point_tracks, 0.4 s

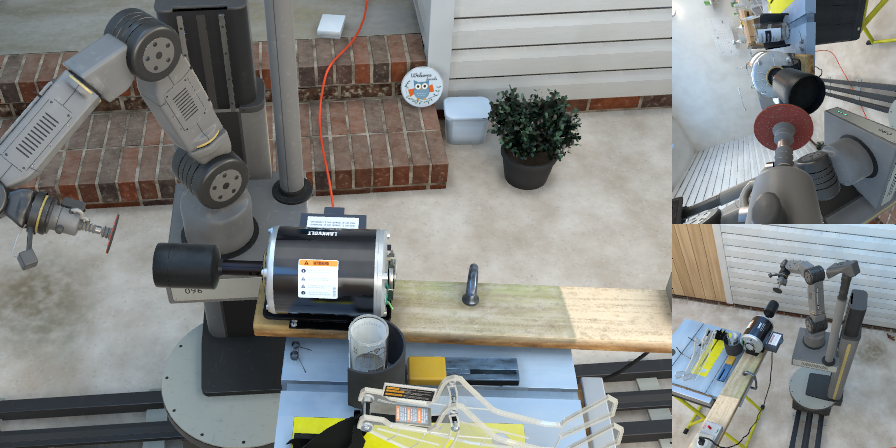R -362 16 1427, 94 28 18, -34 75 57, 0. Base. Camera 2090, -2 -72 -69
0: (36.2, 211.7, 1.405)
1: (112.0, 228.3, 1.421)
2: (109.7, 237.5, 1.433)
base: (0.000, 0.000, 0.000)

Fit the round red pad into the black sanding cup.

0: (54.9, 250.3, 1.465)
1: (126.3, 251.5, 1.456)
2: (127.3, 261.0, 1.468)
